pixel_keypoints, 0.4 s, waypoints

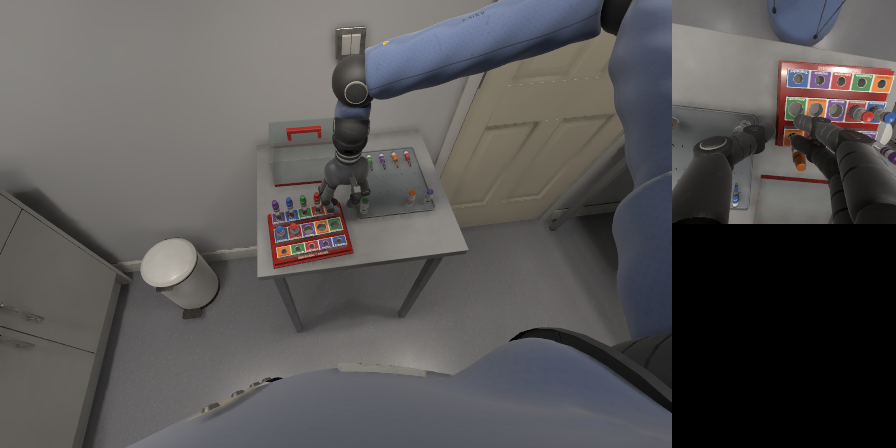R 19 -58 872, -5 55 83, -98 15 -16, 21, tips 0 -22 177, 15 22 179, -15 21 178. Base. Head -8 57. Camera 1670, 0 -54 -84

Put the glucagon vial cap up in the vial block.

R560404528556449523546452525t500500500i500500500m500501500 B500500500 E500499
